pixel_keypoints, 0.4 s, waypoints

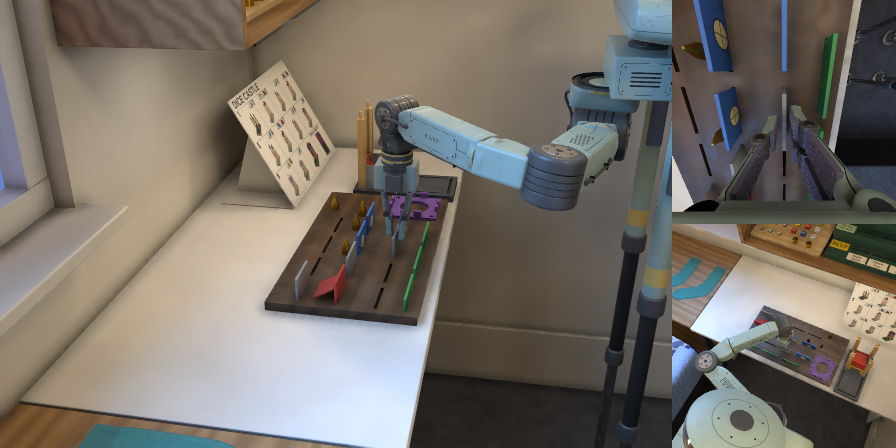R 126 8 1606, 2 90 43, 97 8 -22, 14. Base. Camera 770, -3 -90 -43

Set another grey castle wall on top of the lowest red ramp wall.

R559425500554503499564505501 B500500500
